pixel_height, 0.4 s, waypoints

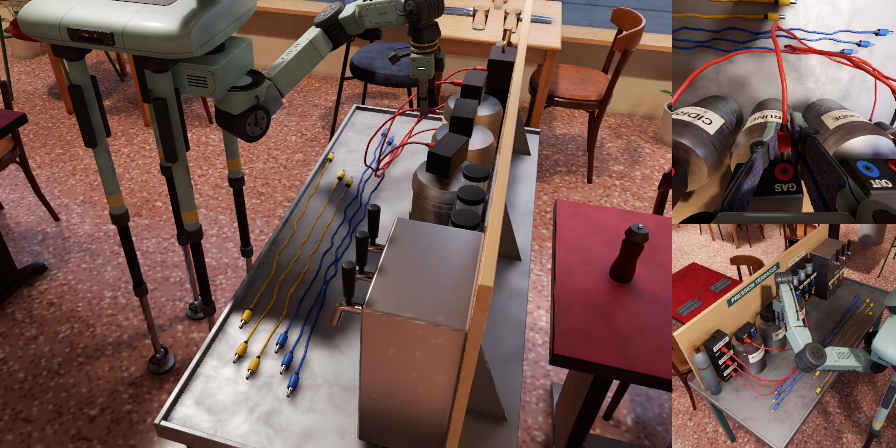R 218 658 1314, 10 99 2, 30 -5 95, 15. Base. Camera 922, 0 62 79, 100 0 0

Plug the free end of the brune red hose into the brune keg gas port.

R428106264500500499485 B500500499
